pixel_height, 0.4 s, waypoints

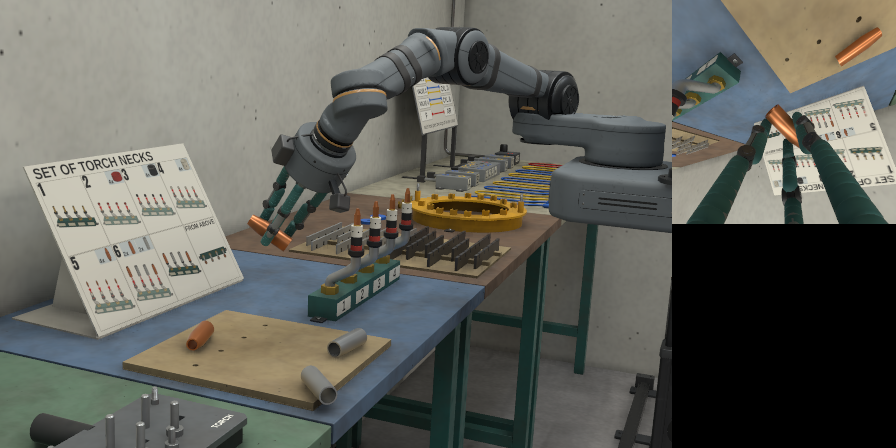R -93 315 1439, -44 79 44, -29 34 -89, 38. Base. Camera 475, 1 21 98, 100 -3 0

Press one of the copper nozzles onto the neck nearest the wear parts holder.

R306200203518524542491 B500500500
